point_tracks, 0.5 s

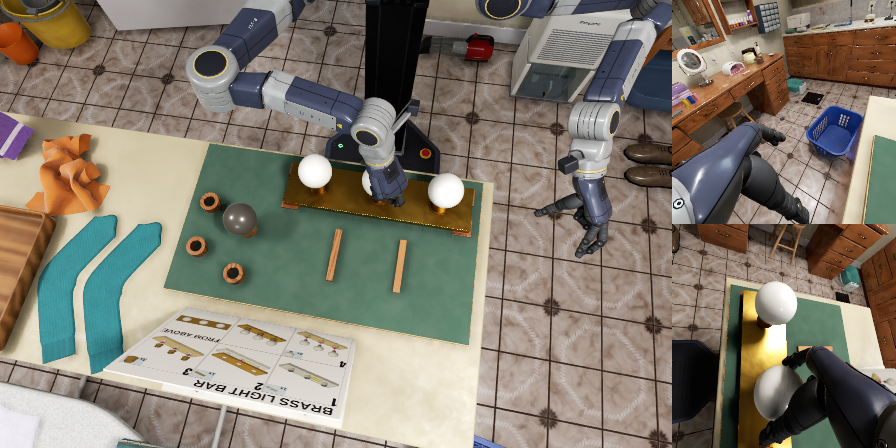R 100 -101 984, -24 1 97, 64 75 15, 96, tips 15 -8 124, 24 102 126, 6 102 125, -10 41 65, -21 39 59. L 471 16 899, -28 56 78, -65 -71 28, 96, tips 15 11 124, 24 -102 126, 6 -104 125, -10 -40 66, -21 -39 60. Base. Camera 1895, -6 -33 -94
0: (399.0, 172.4, 0.868)
1: (362.7, 159.4, 0.975)
2: (394.4, 198.2, 0.993)
3: (0.015, -0.008, 0.124)
4: (0.024, 0.102, 0.126)
5: (0.006, 0.102, 0.125)
6: (-0.010, 0.041, 0.065)
7: (-0.021, 0.039, 0.059)
10: (604.3, 195.8, 0.806)
11: (538.7, 211.3, 0.916)
12: (582.8, 251.1, 0.883)
13: (0.015, 0.011, 0.124)
14: (0.024, -0.102, 0.126)
15: (0.006, -0.104, 0.125)
16: (-0.010, -0.040, 0.066)
17: (-0.021, -0.039, 0.060)
base: (0.000, 0.000, 0.000)

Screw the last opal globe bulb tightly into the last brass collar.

0: (404.1, 147.0, 0.885)
1: (357.5, 181.5, 0.957)
2: (399.0, 174.9, 1.010)
5: (0.006, 0.103, 0.125)
6: (-0.010, 0.040, 0.065)
10: (604.5, 195.8, 0.805)
11: (538.9, 211.3, 0.915)
12: (583.0, 251.1, 0.882)
14: (0.024, -0.103, 0.125)
17: (-0.021, -0.039, 0.059)
